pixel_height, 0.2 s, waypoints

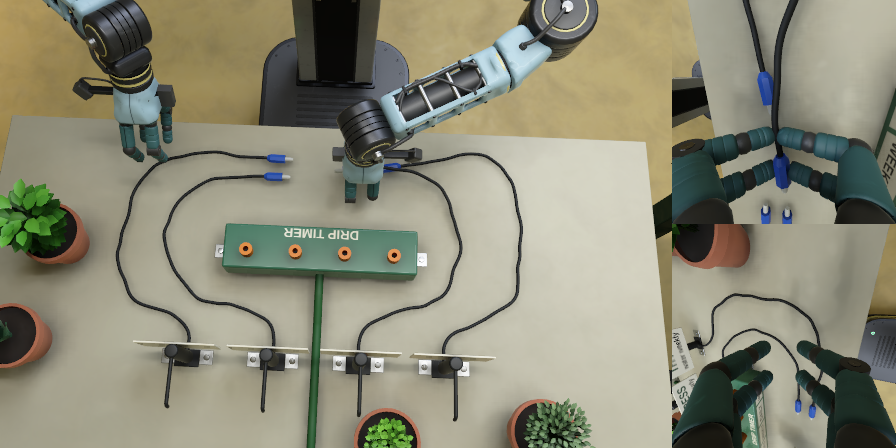R -290 940 408, -2 94 -34, 4 34 94, 26, tips 19 -21 131, 19 21 131, -19 21 131, -19 -20 131. L 49 1035 396, 2 100 9, -3 9 -100, 0, tips 19 2 107, 19 -15 107, -19 -14 108, -19 11 106. Camera 1058, 0 96 28, 100 0 0

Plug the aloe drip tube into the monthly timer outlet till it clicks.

R152144118500500500499t500500499i500500500m500500500r500500500 L356162091489512492500t500487488i500522478m500523478r500479480
